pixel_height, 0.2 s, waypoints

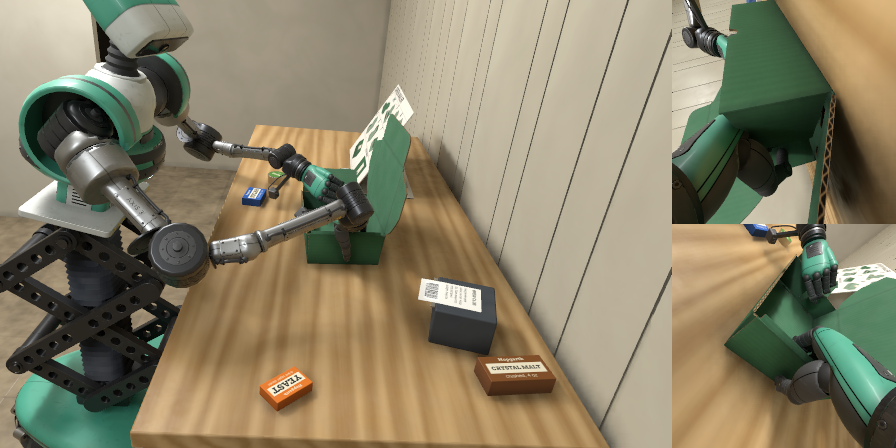R 70 562 990, 15 98 12, -12 -10 99, 14, tips 13 39 123, 21 68 125, 4 68 125, -13 67 121, -27 67 109. L 75 543 1227, 89 44 10, -16 10 98, 0, tips 15 -38 105, 19 -52 108, 6 -45 63, -10 -43 56, -22 -42 51. Base. Camera 589, 4 44 90, 100 -9 0

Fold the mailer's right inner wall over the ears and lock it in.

R343255023487499514486t500505498i500495499m500495498r500498499l500500500 L345205041501500497500t502484489i503515489m500500500r500500500l501501501 B500500500
